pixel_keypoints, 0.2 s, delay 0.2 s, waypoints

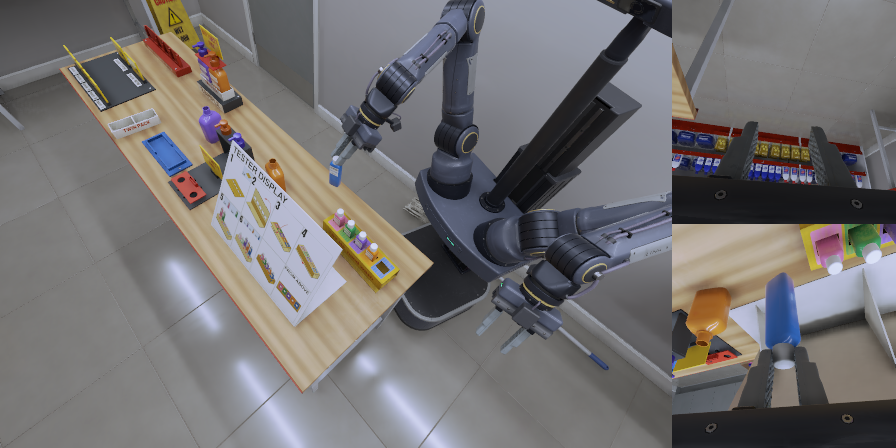R 6 -175 797, -57 60 56, 40 80 -45, 18. L 328 237 633, -41 79 45, 77 57 -30, 46. Base. Camera 841, 5 -52 -85

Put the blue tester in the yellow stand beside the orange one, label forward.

R565384389526431401531445403 L696610500670684500641652500 B500500500
